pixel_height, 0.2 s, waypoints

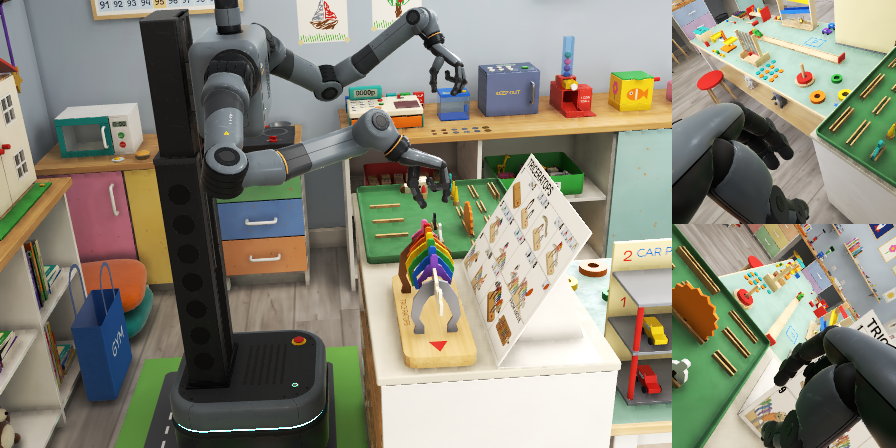R 190 659 1612, 17 96 -21, 98 -15 13, 22, tips 16 20 123, 26 73 125, 6 44 74, -13 40 66. L 295 559 2235, -22 95 -24, -92 -12 36, 42, tips 17 -17 124, 26 -76 125, 6 -76 124, -13 -40 66. Base. Camera 814, -2 40 92, 100 6 0

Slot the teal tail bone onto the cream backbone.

R436193148502483501500t500500500i500500500m500500500r500500500 L444088255500500500499t500500500i501500500m500500500r500500500 B500500500
